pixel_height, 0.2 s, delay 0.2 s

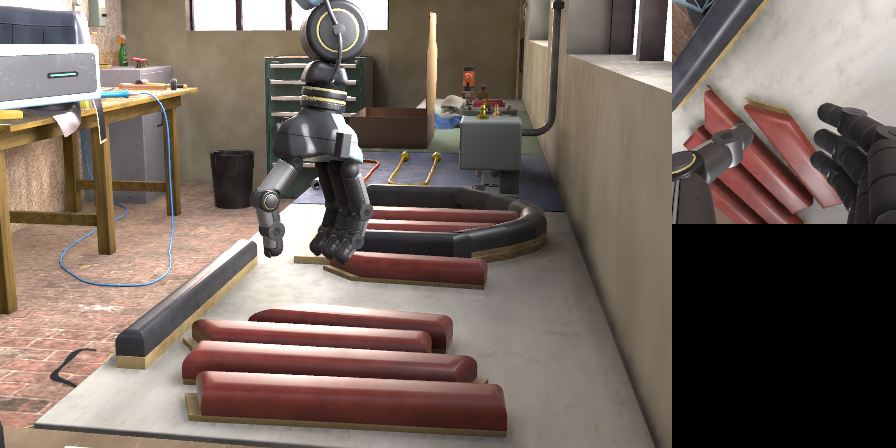R -44 277 1139, -15 98 -10, 80 18 57, 66, tips 0 -46 176, 30 44 178, 0 44 178, -30 43 178. Camera 394, 0 22 98, 100 0 0

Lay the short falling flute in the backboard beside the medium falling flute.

R346251109508465491501t500500500i500500500m500500500r500500500
